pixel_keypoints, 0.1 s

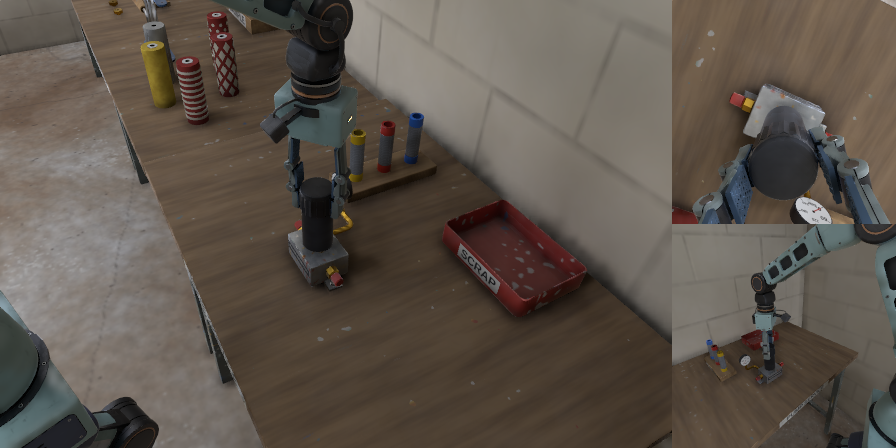R -28 -40 798, -1 72 69, -92 -28 27, 51. Base. Camera 662, 2 -73 -68

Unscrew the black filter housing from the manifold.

R479360499497458513461461484 B500500500
